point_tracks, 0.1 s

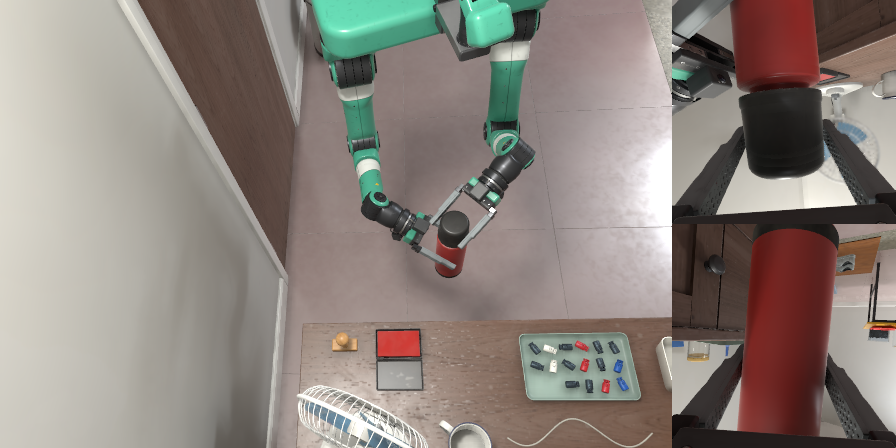R 314 72 1392, 87 49 -5, 47 -81 35, 74. L 269 19 1281, -65 75 9, 66 62 -43, 80. Base. Camera 1293, -13 -47 -88
0: (415.4, 228.2, 1.397)
1: (448.8, 265.9, 1.376)
2: (463.0, 236.0, 1.408)
10: (481.5, 192.9, 1.270)
11: (463.4, 244.4, 1.260)
12: (432.1, 218.2, 1.302)
base: (0.000, 0.000, 0.000)

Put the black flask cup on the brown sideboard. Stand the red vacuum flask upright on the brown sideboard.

0: (411.9, 241.3, 1.378)
1: (456.7, 263.5, 1.372)
2: (456.5, 234.3, 1.410)
10: (492.0, 205.1, 1.250)
11: (454.9, 247.1, 1.258)
12: (437.6, 212.6, 1.306)
